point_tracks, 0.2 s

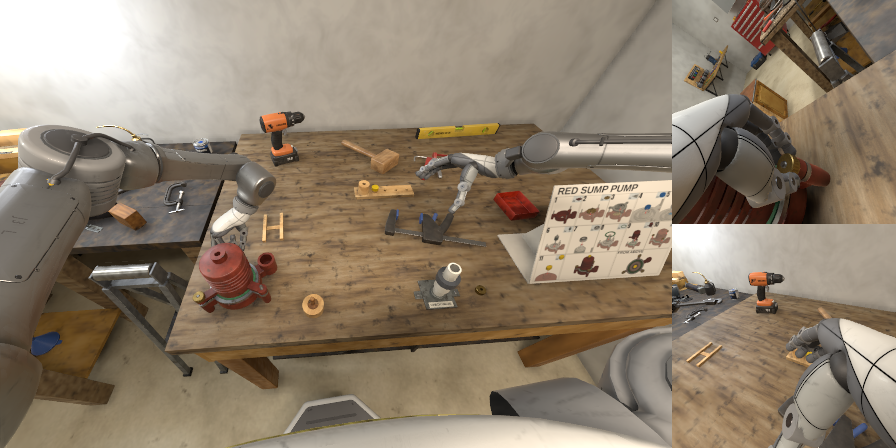R 257 -87 637, -59 65 48, -31 -73 61, 104, tips 8 -18 128, 25 121 130, 6 121 130, -12 122 126. L -303 74 737, 3 80 59, 93 -25 29, 18, tips 16 -33 133, 26 -68 135, 6 -68 134, -11 -44 67. Base. Camera 689, 0 -65 -76
0: (473.3, 153.4, 0.579)
1: (447.7, 206.0, 0.599)
2: (421.2, 175.2, 0.675)
3: (0.008, -0.018, 0.128)
4: (0.025, 0.121, 0.130)
5: (0.006, 0.121, 0.130)
6: (-0.012, 0.122, 0.126)
10: (222.0, 214.6, 0.665)
11: (240.8, 245.7, 0.742)
12: (227.5, 249.3, 0.731)
13: (0.016, -0.033, 0.133)
14: (0.026, -0.068, 0.135)
15: (0.006, -0.068, 0.134)
16: (-0.011, -0.044, 0.067)
base: (0.000, 0.000, 0.000)

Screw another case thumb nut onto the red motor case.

0: (473.2, 153.4, 0.579)
1: (447.6, 206.0, 0.599)
2: (421.1, 175.2, 0.675)
3: (0.007, -0.019, 0.128)
5: (0.007, 0.121, 0.130)
10: (221.5, 214.7, 0.665)
11: (237.8, 246.8, 0.738)
12: (229.6, 248.4, 0.734)
13: (0.020, -0.071, 0.116)
14: (0.022, -0.047, 0.127)
15: (0.006, -0.050, 0.126)
16: (-0.011, -0.044, 0.064)
